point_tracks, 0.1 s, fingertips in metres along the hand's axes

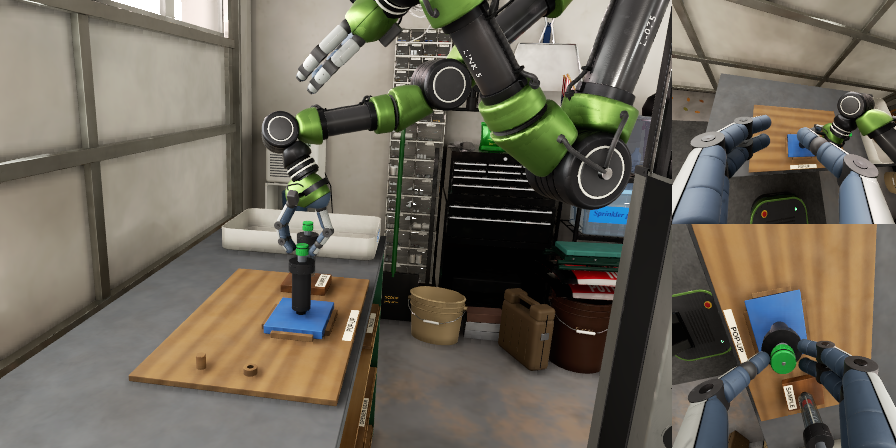R -69 47 1065, -12 97 23, -96 -17 22, 30, tips 0 -24 145, 12 23 146, -12 23 147. L -29 -215 753, -68 56 47, 27 -41 87, 28, tips 0 23 145, 12 -22 146, -12 -22 147. Base. Camera 1295, 3 -97 -25
0: (307.4, 188.6, 1.038)
1: (312.9, 248.2, 1.060)
2: (289.6, 243.8, 1.071)
3 thumb: (0.000, -0.024, 0.145)
4 index: (0.012, 0.023, 0.146)
5 middle: (-0.012, 0.023, 0.147)
10: (374.2, 12.3, 0.697)
11: (319.8, 71.8, 0.774)
12: (309.8, 77.3, 0.732)
13 thumb: (0.000, 0.023, 0.145)
14 index: (0.012, -0.022, 0.146)
15 middle: (-0.012, -0.022, 0.147)
base: (0.000, 0.000, 0.000)

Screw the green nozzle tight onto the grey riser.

0: (307.4, 188.5, 1.037)
1: (313.1, 246.1, 1.074)
2: (289.6, 245.9, 1.055)
3 thumb: (0.000, -0.024, 0.146)
10: (374.2, 12.2, 0.696)
11: (319.9, 71.8, 0.774)
12: (309.9, 77.3, 0.732)
